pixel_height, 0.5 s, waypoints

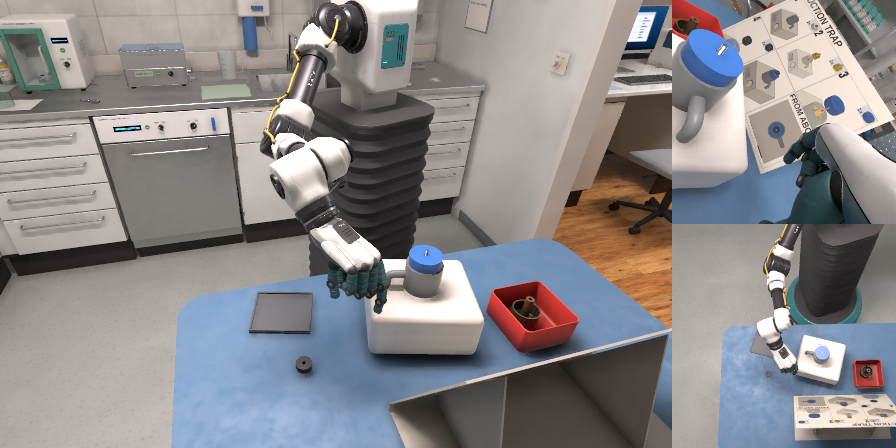R 43 474 498, 2 98 -21, 84 -13 -52, 44, tips 15 6 124, 15 87 125, 6 43 74, -10 40 66, -21 39 59. Base. Camera 623, 1 55 84, 100 -2 0

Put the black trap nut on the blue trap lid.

R304346056522569494501t500500500i500500500m500501499r500500500l500500500 B500500500
